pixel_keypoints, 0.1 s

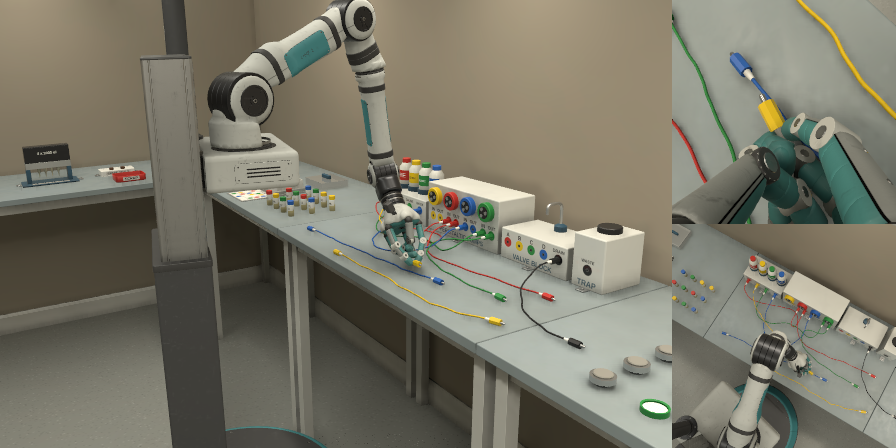R 194 90 1665, 27 89 -36, -28 43 86, 21, tips 0 31 95, 10 -3 147, -4 -9 130, 7 -13 111, -9 -3 148. Base. Camera 578, -3 -96 -27

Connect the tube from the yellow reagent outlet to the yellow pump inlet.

R560486501579542500571553503t500498506i495500497m495496494r503498493l506501497 B500500500
